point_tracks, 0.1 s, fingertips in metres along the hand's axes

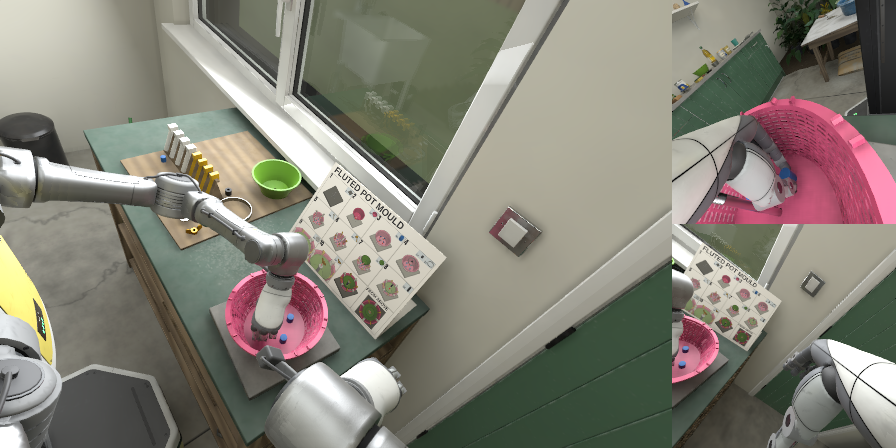R 16 264 512, -22 68 70, 77 -32 56, 104, tips 9 -10 133, 25 112 135, 6 113 135, -11 113 131. L -185 265 867, -23 65 72, 12 -72 69, 3, tips 16 -36 134, 17 -62 135, 7 -49 68, -11 -47 60. Base. Camera 867, 22 -68 -70
0: (369.4, 372.7, 0.429)
1: (311.6, 432.6, 0.478)
2: (375.7, 380.7, 0.547)
3 thumb: (0.009, -0.010, 0.133)
4 index: (0.025, 0.112, 0.135)
5 middle: (0.006, 0.113, 0.135)
6 ring: (-0.011, 0.113, 0.131)
10: (263.9, 307.2, 0.781)
11: (260.8, 326.5, 0.875)
12: (258.3, 335.1, 0.859)
13 thumb: (0.016, -0.036, 0.134)
14 index: (0.017, -0.062, 0.135)
15 middle: (0.007, -0.049, 0.068)
16 ring: (-0.011, -0.047, 0.060)
base: (0.000, 0.000, 0.000)

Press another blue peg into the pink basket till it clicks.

0: (369.9, 372.7, 0.429)
1: (312.1, 432.7, 0.478)
2: (376.1, 380.9, 0.547)
5 middle: (0.007, 0.113, 0.135)
10: (264.0, 307.0, 0.782)
11: (260.7, 326.7, 0.875)
12: (258.5, 334.2, 0.862)
13 thumb: (0.020, -0.071, 0.117)
14 index: (0.025, -0.028, 0.116)
15 middle: (0.007, -0.049, 0.067)
